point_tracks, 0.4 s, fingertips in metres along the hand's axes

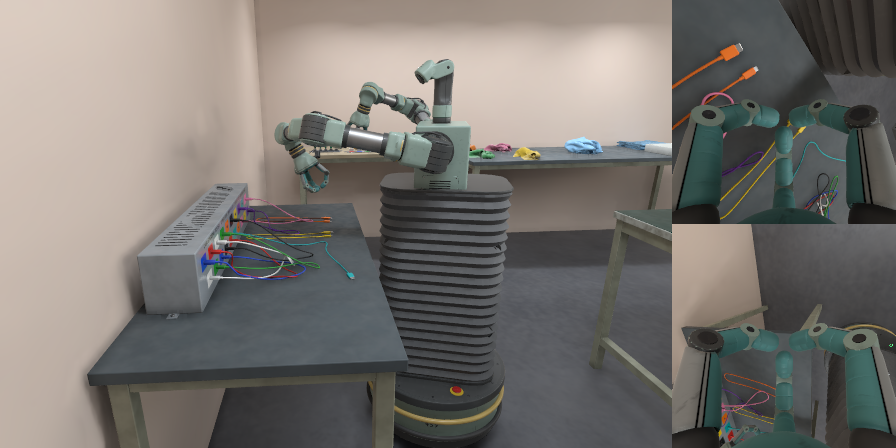R 76 -380 1949, -30 83 47, 78 50 -38, 13, tips 0 -14 132, 12 7 132, -13 8 133. L -60 -130 1578, 50 84 20, 86 -45 -24, 12, tips 0 14 132, 12 -7 132, -12 -7 133. Base. Camera 487, -2 -95 -30
0: (359.7, 117.2, 1.892)
1: (348.4, 140.0, 1.955)
2: (354.0, 143.0, 1.943)
3 thumb: (0.000, -0.014, 0.132)
4 index: (0.012, 0.007, 0.132)
5 middle: (-0.013, 0.008, 0.133)
10: (302.6, 161.1, 1.554)
11: (322.8, 186.7, 1.574)
12: (315.5, 190.7, 1.582)
13 thumb: (0.000, 0.014, 0.132)
14 index: (0.012, -0.007, 0.132)
15 middle: (-0.012, -0.007, 0.133)
base: (0.000, 0.000, 0.000)

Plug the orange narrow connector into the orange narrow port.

0: (359.6, 117.0, 1.889)
1: (348.4, 139.9, 1.953)
2: (354.0, 142.9, 1.941)
3 thumb: (0.000, -0.015, 0.132)
5 middle: (-0.012, 0.008, 0.133)
10: (302.5, 161.1, 1.551)
11: (322.7, 186.7, 1.572)
12: (315.4, 190.8, 1.580)
13 thumb: (0.000, 0.014, 0.133)
14 index: (0.012, -0.007, 0.133)
base: (0.005, -0.022, -0.012)
